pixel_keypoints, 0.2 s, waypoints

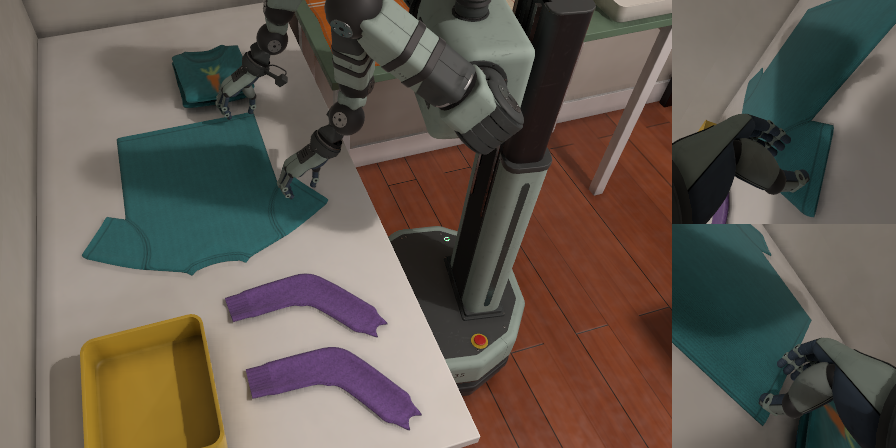R -231 -269 1488, 0 64 77, -96 22 -19, 39, tips 13 14 104, 18 66 105, 3 66 105, -10 66 102. L -75 -82 1331, 0 65 76, 96 -22 18, 40, tips 13 -13 104, 18 -66 105, 3 -66 105, -10 -66 102. Base. Camera 1001, 0 -64 -76

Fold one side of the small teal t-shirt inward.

R397271501415329501393335502t499500500i500500500m500500500r500500500 L462381500478437501451446501t500500500i500500500m500500500r500500500 B500500500
